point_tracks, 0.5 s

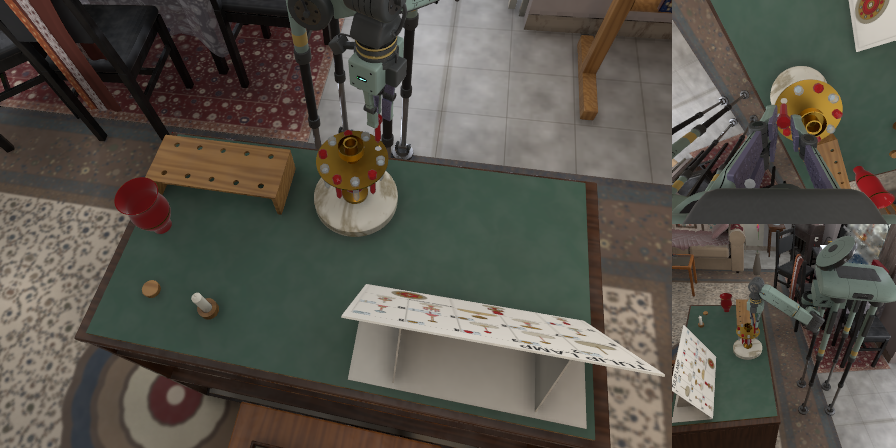R 75 -200 843, 9 47 88, -57 75 -35, 17. Base. Camera 920, -9 -47 -88
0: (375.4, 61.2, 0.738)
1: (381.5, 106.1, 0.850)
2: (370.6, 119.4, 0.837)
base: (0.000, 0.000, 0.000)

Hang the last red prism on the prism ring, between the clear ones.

0: (376.0, 66.8, 0.748)
1: (381.3, 111.1, 0.858)
2: (371.4, 123.4, 0.847)
